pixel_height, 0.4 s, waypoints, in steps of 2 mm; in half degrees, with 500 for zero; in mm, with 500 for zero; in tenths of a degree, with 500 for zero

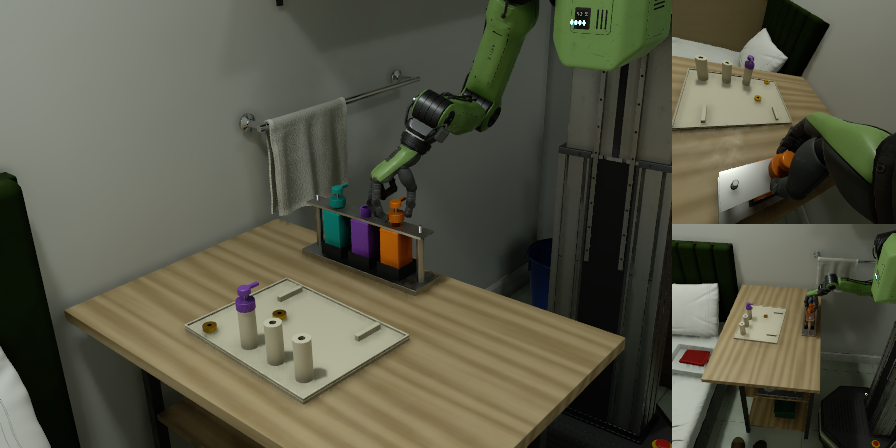R 94 596 1425, 10 99 -12, -99 9 -7, 33, tips 15 22 124, 24 69 125, 7 70 125, -10 43 56. Base. Camera 1505, -2 40 92, 100 5 0

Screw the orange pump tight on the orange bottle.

R395212455500500500518t500492500i500510500m500511500r500499505
